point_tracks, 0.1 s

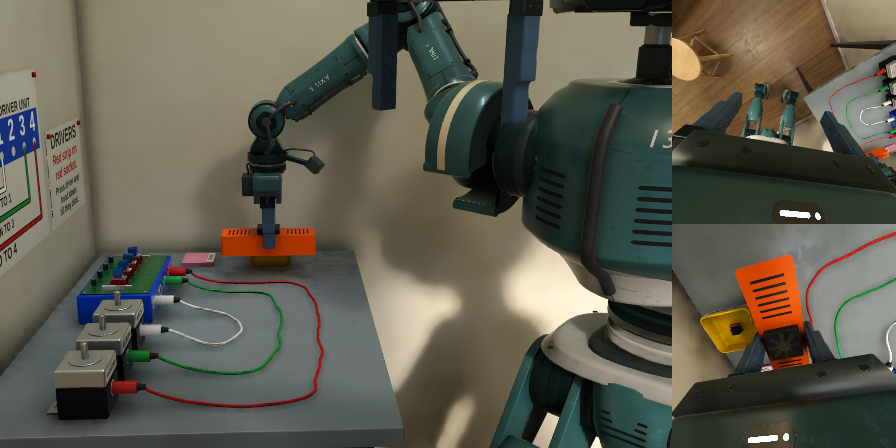R -119 23 1331, 0 97 26, 6 26 -96, 51. L 83 -95 572, 0 97 26, -73 -18 66, 110. Base. Camera 438, 0 -97 -26
0: (266.9, 169.3, 1.300)
1: (268.7, 230.3, 1.366)
2: (267.8, 241.4, 1.297)
10: (450.9, -68.5, 0.541)
11: (378.9, 93.3, 0.615)
12: (519.5, 105.4, 0.529)
base: (0.000, 0.000, 0.000)

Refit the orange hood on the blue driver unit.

0: (255.5, 158.6, 1.285)
1: (256.9, 221.5, 1.346)
2: (257.9, 230.7, 1.287)
10: (450.9, -68.4, 0.541)
11: (378.9, 93.4, 0.615)
12: (519.5, 105.6, 0.529)
